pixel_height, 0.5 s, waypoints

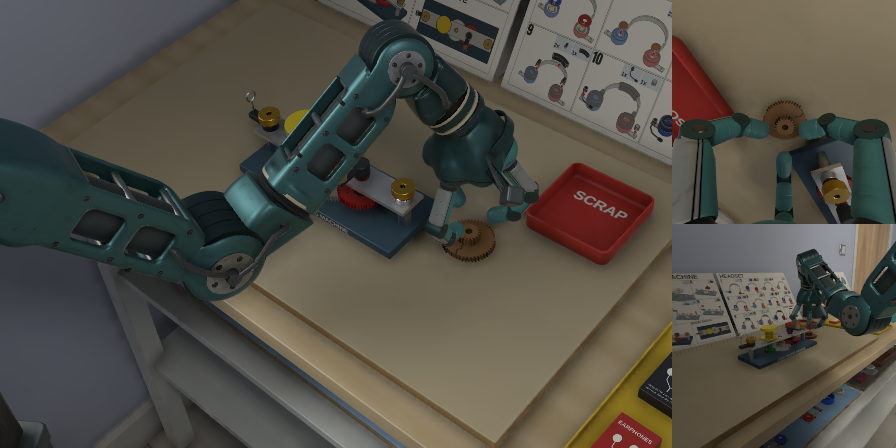R 74 843 790, 1 100 0, -99 0 12, 38, tips 0 -27 136, 23 14 136, -24 14 136. Base. Camera 894, -7 72 69, 100 9 0

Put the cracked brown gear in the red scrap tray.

R467236024500500500499t500500500i500500500m500500500 B500500500
